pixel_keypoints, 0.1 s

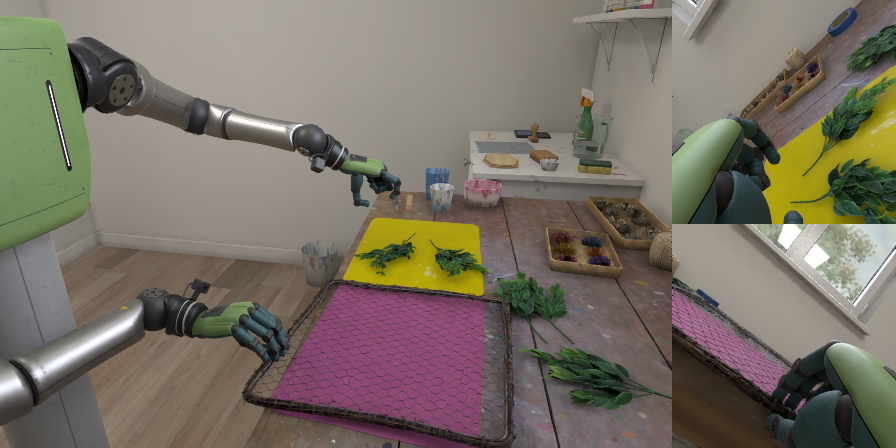R -102 214 777, 71 70 9, 66 -62 -43, 11, tips 16 37 124, 21 63 125, 4 63 125, -13 61 121, -28 60 109. L 106 -51 1099, 35 82 45, -94 27 22, 31, tips 15 -16 110, 15 -79 112, 6 -44 74, -10 -40 66, -21 -39 60. Camera 1293, -2 -93 -37

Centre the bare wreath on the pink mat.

R386616498431698500444682497t500499500i500501500m500501500r500502500l500504500 L527400500529473502557460498t500516514i499486513m500500500r500499500l499500500
